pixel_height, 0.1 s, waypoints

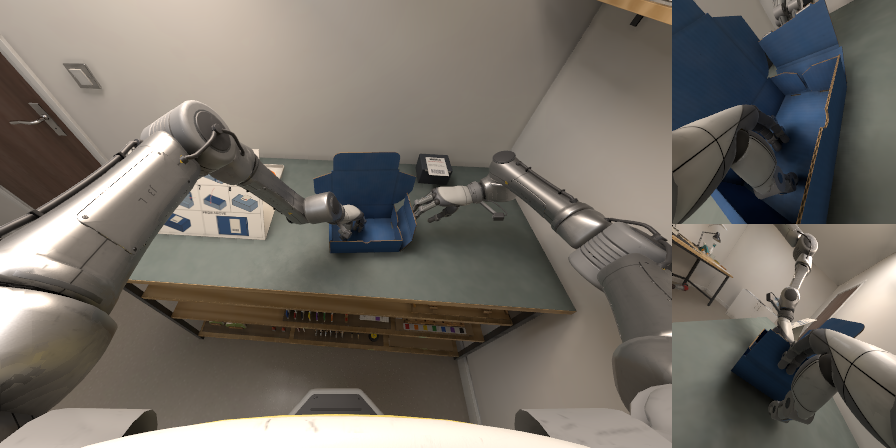R 284 608 528, -47 88 6, -88 -47 -2, 51, tips 13 17 134, 25 84 136, 7 84 135, -11 43 72. L 51 683 517, 0 100 0, -69 0 -72, 46, tips 14 -23 133, 26 -88 135, 6 -82 135, -11 -44 70. Base. Head 0 50. Camera 701, 0 77 64, 100 0 0

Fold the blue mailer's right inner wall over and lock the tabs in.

R417216095500500507500t500499500i500500500m500500500r501500500 L349236006499501501503t499504501i500502500m500498501r500500500 B500500500 E502499
